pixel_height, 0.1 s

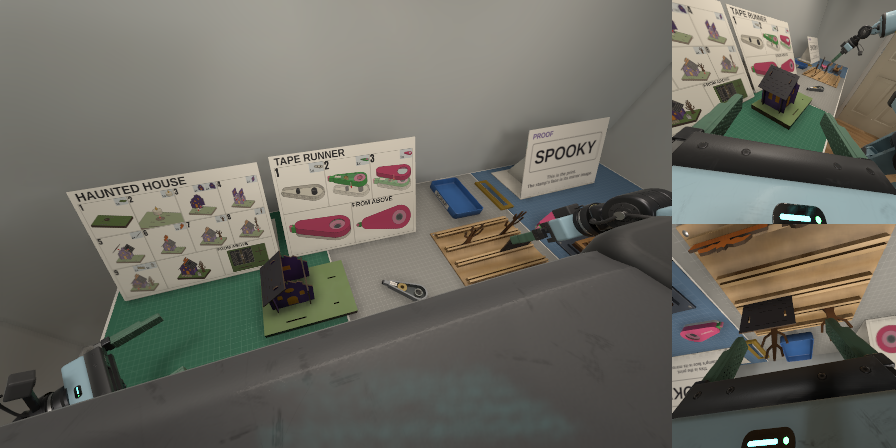R 523 495 387, -9 89 44, -96 4 -27, 109. L -302 464 111, 72 14 68, 69 1 -73, 109. Base. Camera 624, 0 76 65, 100 0 0

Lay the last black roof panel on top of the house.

R540234112503500504501 L164345161
